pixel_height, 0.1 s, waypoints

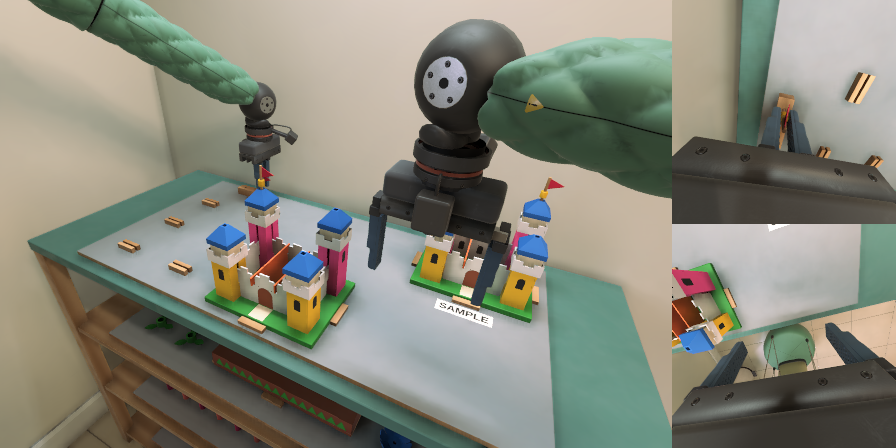R 113 245 314, 0 100 0, 88 0 -47, 110. L -177 382 853, 0 100 0, -45 0 -89, 11. Base. Camera 441, 2 51 86, 100 -5 0

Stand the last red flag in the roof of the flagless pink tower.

R423273195 L260169098500499500499 B500500500
